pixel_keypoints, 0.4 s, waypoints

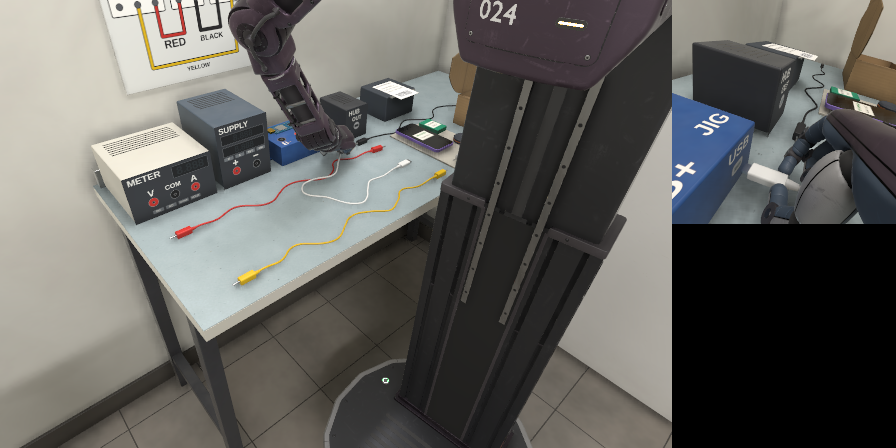R -10 -186 1077, -21 36 91, 76 -52 38, 3, tips 15 27 90, 16 48 92, 6 37 54, -9 35 49, -18 34 45. Base. Camera 1322, 2 -78 -62

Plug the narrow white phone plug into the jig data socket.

R504346502491388504496384501t500504498i500496498m500500501r500500500l500500500 B500500500
